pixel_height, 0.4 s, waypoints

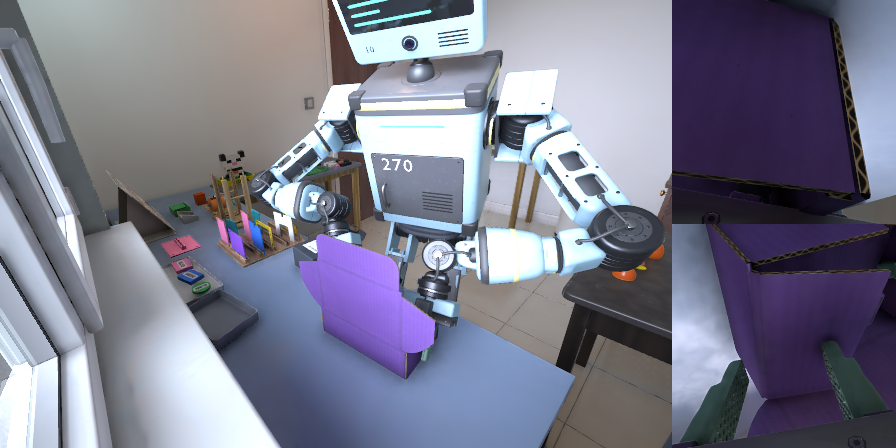R -13 454 633, 7 77 -63, 82 -40 -41, 58. L 142 528 481, -28 84 -45, 78 -7 -63, 15. Base. Camera 552, -3 41 91, 100 7 0

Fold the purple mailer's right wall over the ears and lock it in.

R345295071509510514497 L419357009497499502499 B500500500
